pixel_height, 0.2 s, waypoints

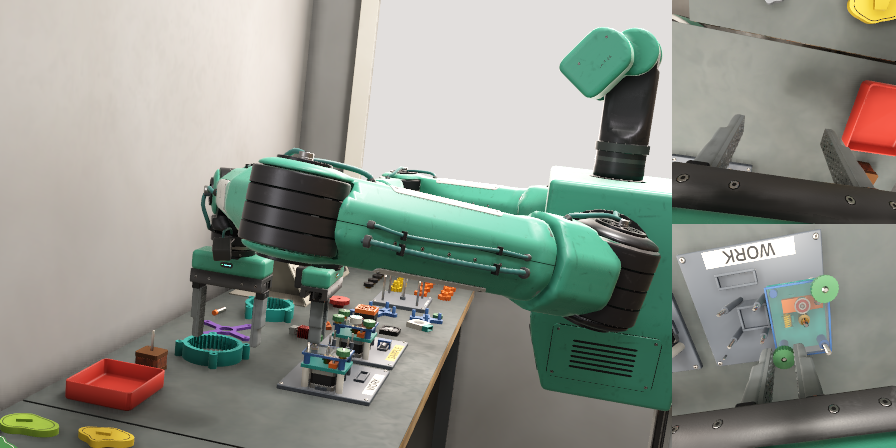R 10 408 1379, 0 100 1, -23 1 -97, 21. L -124 365 1191, 0 100 0, -97 0 25, 80. Base. Camera 493, 2 15 99, 99 -10 0

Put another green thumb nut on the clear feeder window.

R316333085500560500497 L226332128 B500500500
